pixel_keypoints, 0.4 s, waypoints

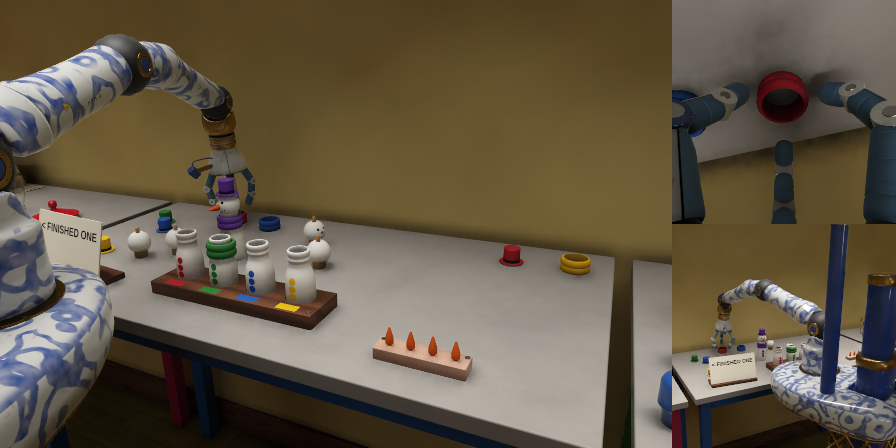R -246 -45 1275, 8 90 44, -29 -40 87, 65, tips 0 -40 146, 35 20 147, -35 20 146. Base. Camera 392, -4 -95 -31

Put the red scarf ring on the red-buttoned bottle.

R391418506402496509397478504t500500500i500500500m500500500 B500500500
